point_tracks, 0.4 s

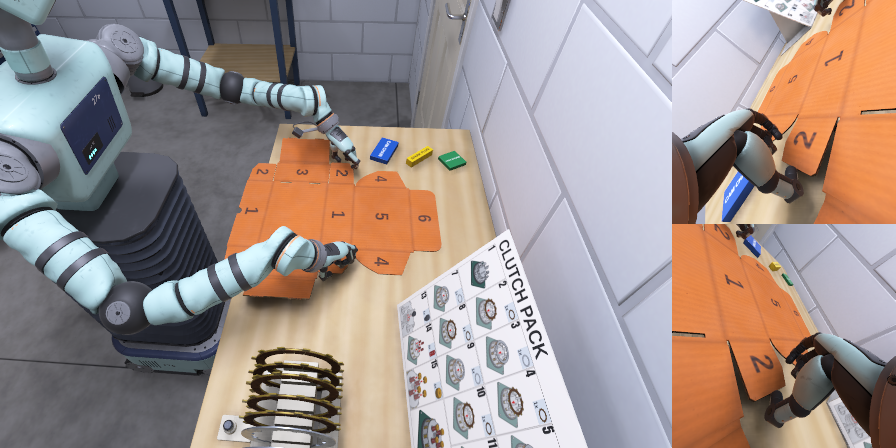R 8 101 862, 16 61 78, 84 -50 22, 27, tips 10 12 91, 14 66 92, 5 36 62. L 30 -166 1080, 16 66 74, -76 -39 51, 26, tips 10 -12 91, 14 -65 92, 5 -36 62. Base. Camera 745, -1 -64 -77
0: (329.8, 236.7, 0.769)
1: (330.1, 272.8, 0.857)
2: (347.1, 262.1, 0.867)
3: (0.010, 0.012, 0.091)
4: (0.014, 0.066, 0.092)
5: (0.005, 0.036, 0.062)
10: (339.0, 129.7, 0.992)
11: (339.2, 162.5, 1.092)
12: (351.7, 167.5, 1.069)
13: (0.010, -0.012, 0.091)
14: (0.014, -0.065, 0.092)
15: (0.005, -0.036, 0.062)
base: (0.000, 0.000, 0.000)

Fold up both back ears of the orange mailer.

0: (330.6, 216.9, 0.769)
1: (330.6, 260.0, 0.846)
2: (347.0, 250.8, 0.858)
3: (0.019, 0.015, 0.089)
10: (338.5, 128.8, 0.952)
11: (339.3, 158.7, 1.060)
12: (351.3, 164.5, 1.041)
13: (0.018, -0.015, 0.089)
14: (0.013, -0.065, 0.091)
15: (0.005, -0.037, 0.063)
